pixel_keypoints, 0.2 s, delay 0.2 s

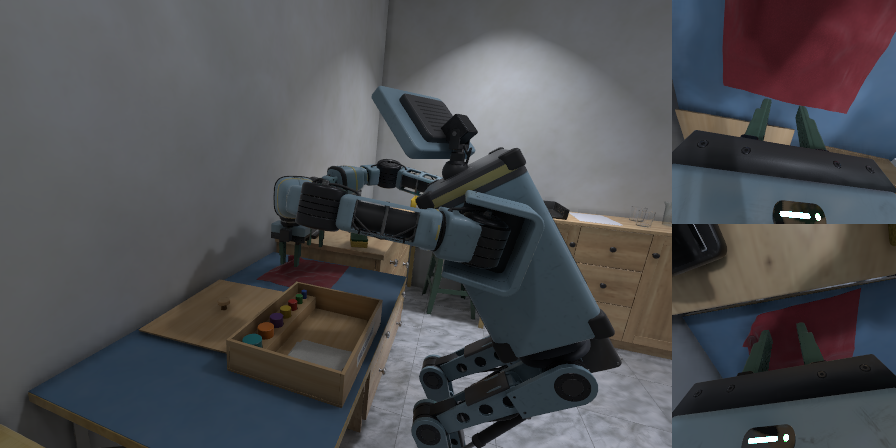R -79 69 1244, -6 96 27, 95 13 -27, 36. L -145 116 1050, -7 96 26, 95 14 -28, 36. Base. Camera 462, 5 -97 -25

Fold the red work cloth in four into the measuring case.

R482481500474526500488529500 L457500499465557499449552499 B500500500
